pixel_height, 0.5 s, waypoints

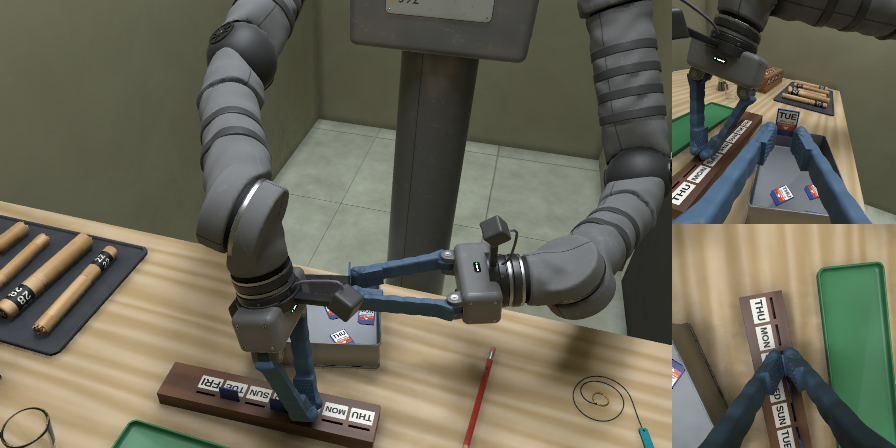R -37 572 396, 21 96 -20, -28 -14 -95, 1. L 31 493 509, -99 12 5, 5 0 100, 18. Camera 613, 0 61 79, 100 0 0

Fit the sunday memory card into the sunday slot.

R304398052500498500499 L360287120500500500497
